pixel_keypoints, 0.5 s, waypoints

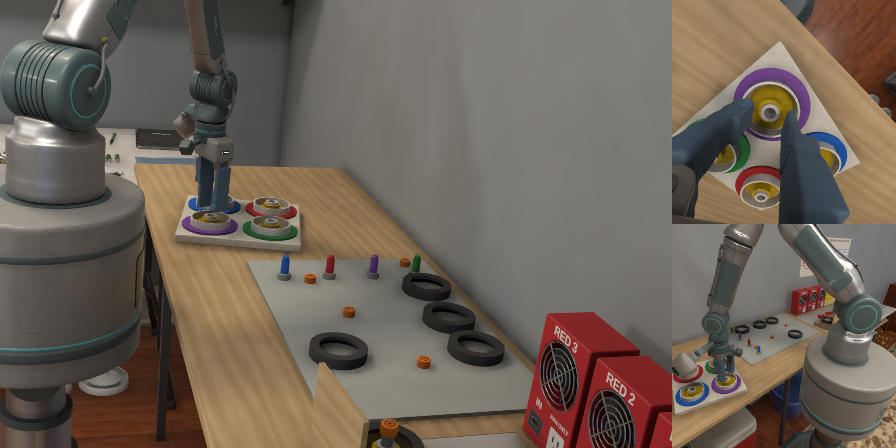R -275 -48 1855, -11 93 34, -63 -33 70, 38. Base. Camera 676, 11 -94 -33

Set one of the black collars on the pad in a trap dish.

R389373458391462460378452457
